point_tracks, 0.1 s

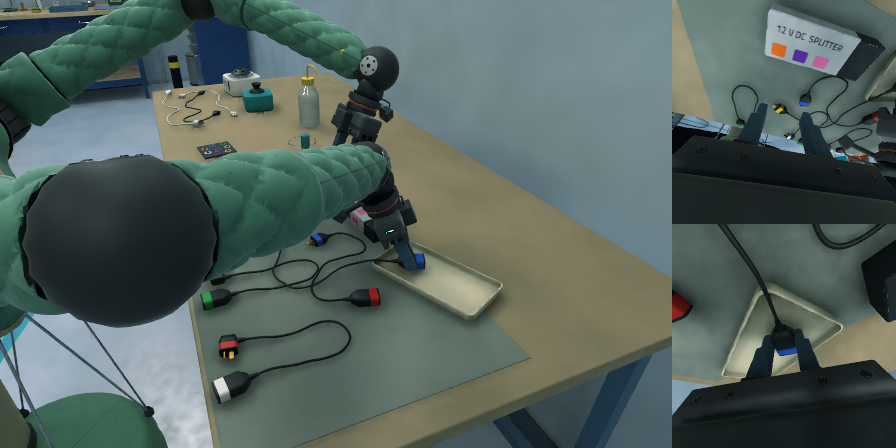R 139 65 853, 43 77 47, 2 -53 85, 29. L 6 -125 954, -36 88 31, 48 46 -75, 46. Camera 532, -1 -85 -53
0: (383.6, 207.5, 0.797)
1: (409.0, 264.7, 0.832)
2: (406.0, 249.6, 0.874)
10: (359.3, 110.9, 0.916)
11: (345.6, 170.3, 0.929)
12: (330.8, 159.0, 0.978)

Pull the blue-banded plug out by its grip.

0: (382.7, 209.3, 0.798)
1: (407.4, 261.6, 0.846)
2: (406.2, 255.4, 0.863)
10: (359.2, 110.8, 0.916)
11: (345.5, 170.2, 0.929)
12: (330.7, 159.0, 0.978)
